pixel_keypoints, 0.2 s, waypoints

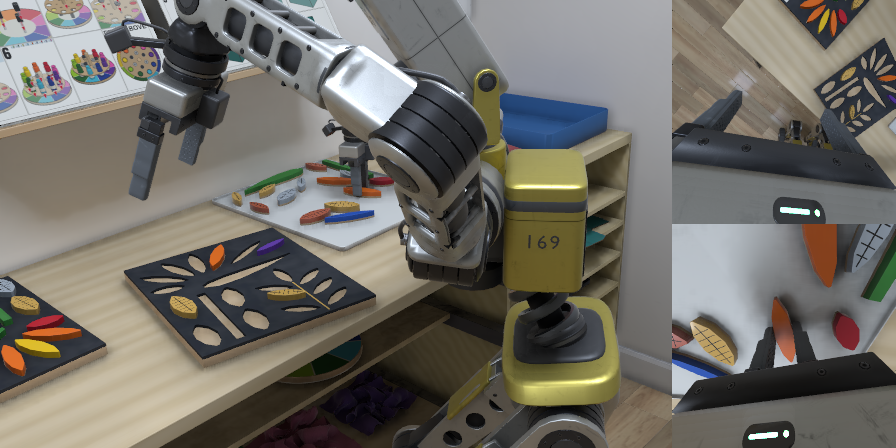R 58 -85 1870, 7 92 39, 43 -38 82, 25. L -198 -64 920, -33 82 47, 28 -39 88, 110. Base. Camera 668, -7 -92 -38

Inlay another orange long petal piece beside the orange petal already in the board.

R520371500520448502526440498
